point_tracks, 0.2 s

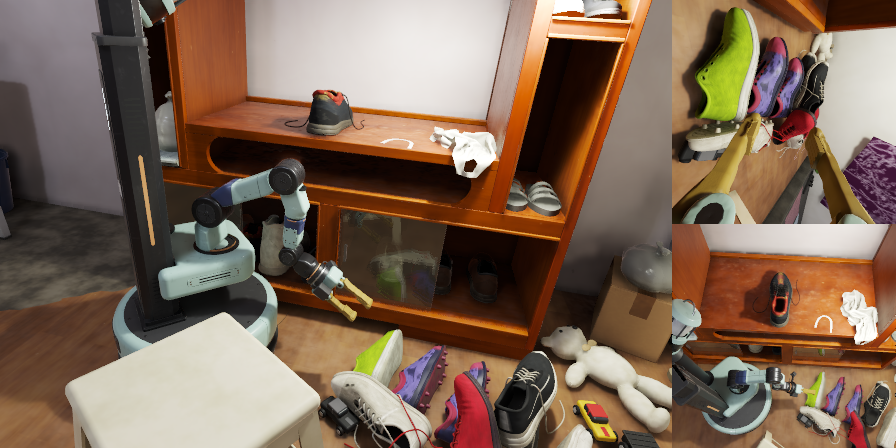R 58 217 1085, 77 64 7, 53 -57 -63, 57. Camera 907, 6 -90 -43
0: (321.5, 277.8, 1.077)
1: (349.0, 313.6, 1.109)
2: (365.9, 300.3, 1.061)

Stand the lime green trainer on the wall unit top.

0: (321.2, 284.7, 1.086)
1: (348.4, 320.0, 1.118)
2: (365.2, 307.0, 1.070)
